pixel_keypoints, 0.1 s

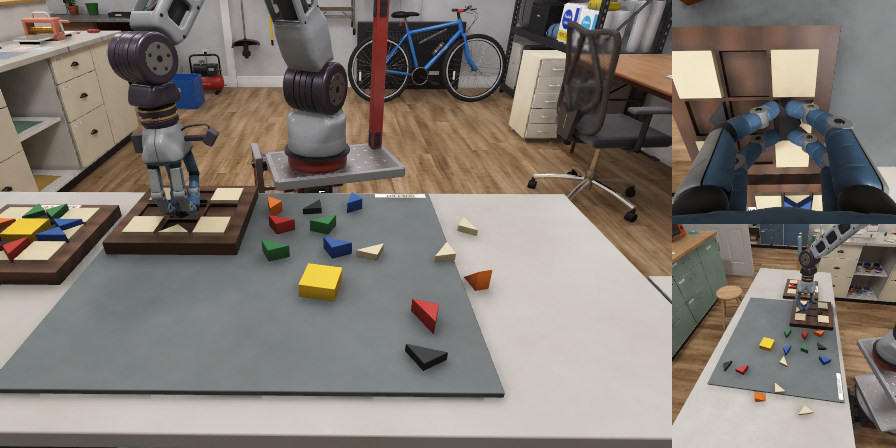R -277 -35 794, 6 87 49, 0 50 -87, 5, tips 18 -12 146, 18 10 146, -18 11 146, -18 -12 145. Camera 443, 0 -86 -50

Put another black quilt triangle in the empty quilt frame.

R327375510345466507341474513t500508497i500488495m500489495r500511495
